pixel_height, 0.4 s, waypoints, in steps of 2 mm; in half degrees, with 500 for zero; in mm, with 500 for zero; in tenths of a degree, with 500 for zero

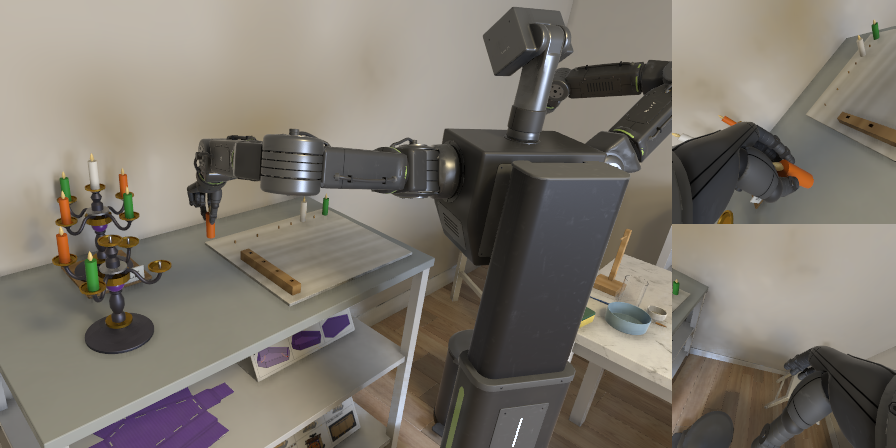R 575 360 1487, 0 100 0, -24 0 97, 81, tips 13 -10 103, 18 89 104, 3 90 105, -11 90 102, -24 88 86. L -245 504 1084, 1 100 -2, 52 -2 -86, 12, tips 12 -26 104, 20 -51 105, 5 -51 105, -8 -36 47, -18 -35 43. Base. Camera 1543, 4 42 91, 100 -9 0

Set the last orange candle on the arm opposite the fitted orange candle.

R519138592500500500500 L197211534500500500488t502482494i498509497m500509496r500501500l501501501 B500500500
